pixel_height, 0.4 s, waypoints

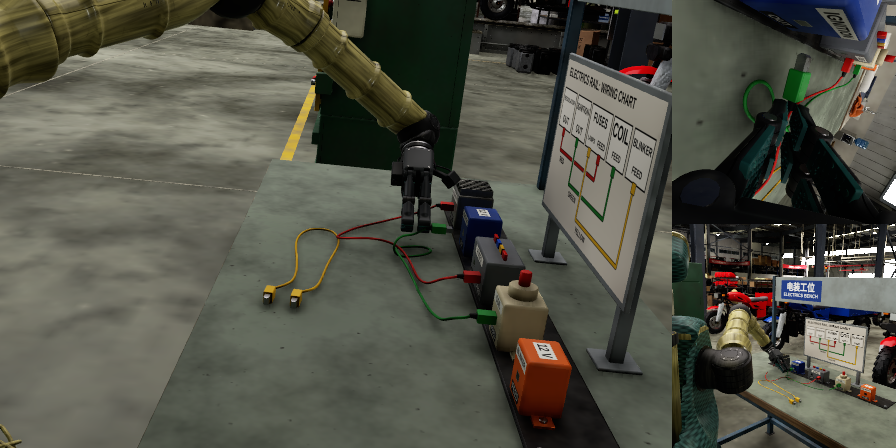R 185 425 1339, -3 55 -83, -8 -83 -55, 7. Camera 477, 3 32 95, 100 -9 0

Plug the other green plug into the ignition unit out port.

R417221049501501499493
